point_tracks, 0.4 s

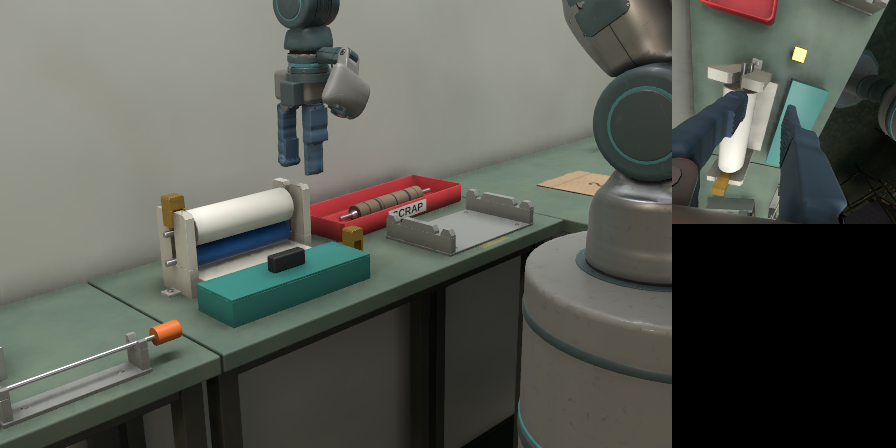R -38 -91 1253, 2 96 29, 67 20 -71, 45. Base. Camera 454, -3 -95 -30
0: (308.1, 88.3, 1.218)
1: (297.3, 162.0, 1.276)
2: (324.3, 168.2, 1.230)
base: (0.000, 0.000, 0.000)

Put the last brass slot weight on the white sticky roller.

0: (351.8, 118.8, 1.265)
1: (339.8, 188.3, 1.324)
2: (367.6, 195.2, 1.278)
